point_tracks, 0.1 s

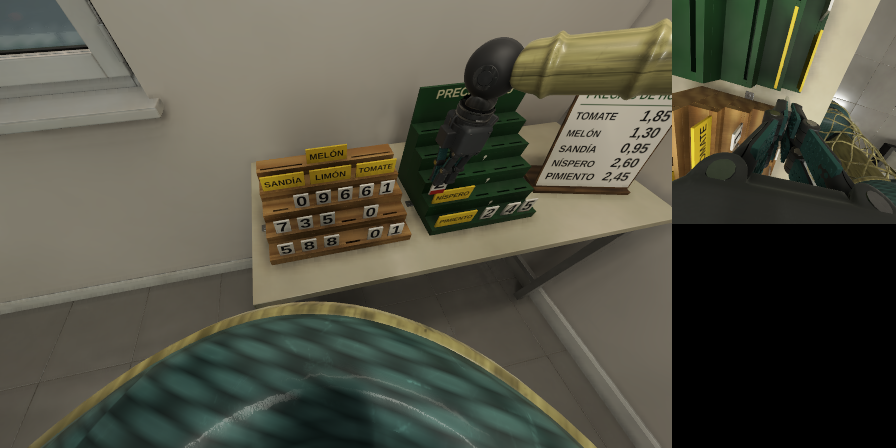R 257 -114 593, -1 61 79, 21 78 -59, 4. Base. Head 18 53. Camera 602, 0 -60 -80
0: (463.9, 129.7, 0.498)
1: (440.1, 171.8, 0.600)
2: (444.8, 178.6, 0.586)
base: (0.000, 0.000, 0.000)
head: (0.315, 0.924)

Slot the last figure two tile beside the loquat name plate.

0: (486.7, 123.2, 0.507)
1: (460.3, 166.3, 0.608)
2: (464.5, 171.6, 0.597)
head: (0.316, 0.923)
